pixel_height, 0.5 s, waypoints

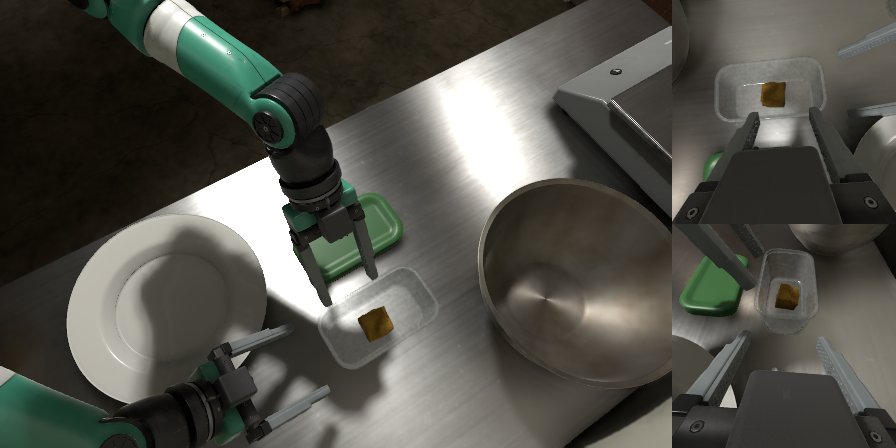R -24 622 88, 70 57 42, 52 0 -85, 80. L 35 589 184, 30 82 -49, -86 0 -52, 60. Base. Camera 680, 3 91 41, 100 -3 0

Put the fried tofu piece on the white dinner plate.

R301361058500500500500 L376314063507500504500 B500500500
